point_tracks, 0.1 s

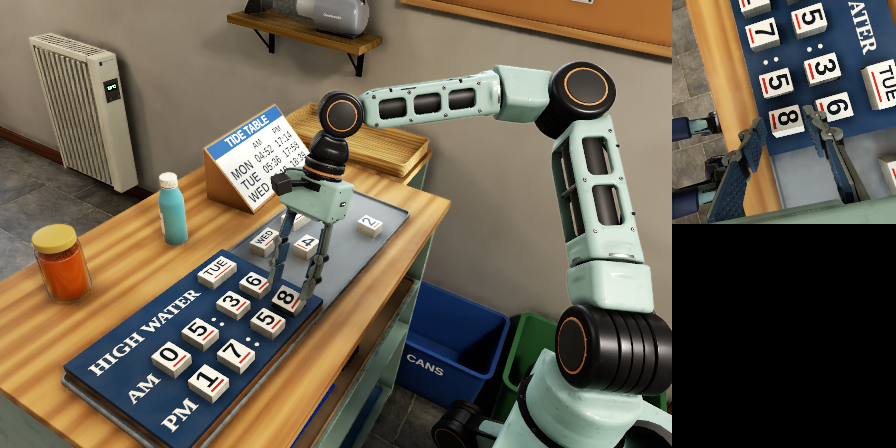R -73 92 799, -28 92 28, -85 -37 37, 51. Base. Camera 638, 9 -81 -58
0: (310.4, 211.4, 0.765)
1: (308.8, 287.2, 0.786)
2: (274.0, 269.4, 0.812)
base: (0.000, 0.000, 0.000)

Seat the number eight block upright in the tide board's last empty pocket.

0: (318.3, 191.2, 0.741)
1: (319.1, 276.4, 0.746)
2: (268.0, 244.3, 0.797)
